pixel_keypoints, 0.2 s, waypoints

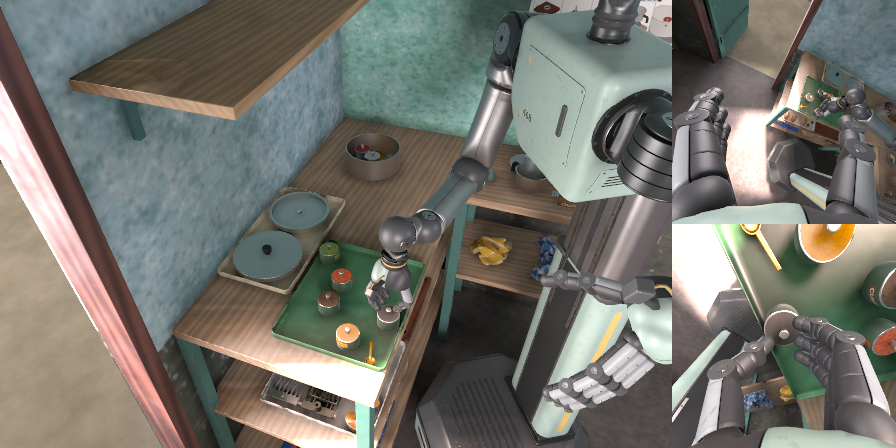R 130 193 1220, 0 74 68, -81 -39 43, 22, tips 0 -21 145, 23 18 146, 0 19 146, -23 18 146. L 268 133 599, -69 32 65, 13 -83 54, 126, tips 0 76 145, 23 -74 147, 0 -74 147, -23 -74 147. Base. Camera 1026, -4 -76 -65

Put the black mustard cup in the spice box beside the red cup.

R556568502560625500544611503t500500500i500500500m500501500r500500500 L833634500 B500500500
